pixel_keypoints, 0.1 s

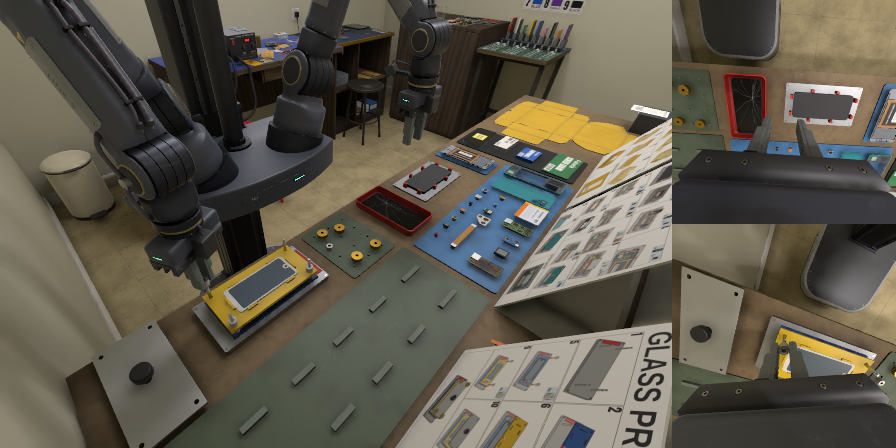R -234 95 558, -1 76 65, 33 -61 72, 14. L 196 -223 816, -2 76 65, 72 -44 53, 35. Base. Camera 533, 1 -76 -65

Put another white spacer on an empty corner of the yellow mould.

R347507510363592512373574505
